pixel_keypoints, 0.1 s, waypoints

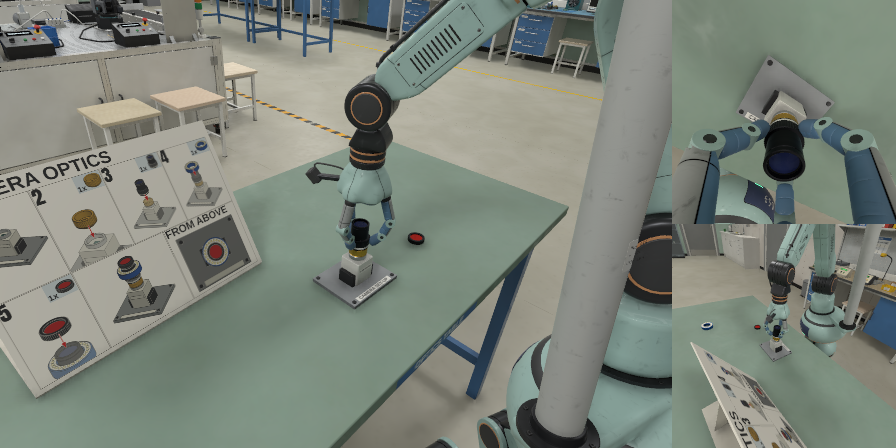R 44 23 792, -5 84 54, 63 -39 67, 34, tips 0 -25 147, 22 13 146, -21 13 146. Base. Camera 551, 5 -84 -54

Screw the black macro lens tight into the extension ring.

R528431500512520514532515486t500512495i487492494m514491494 B501500500
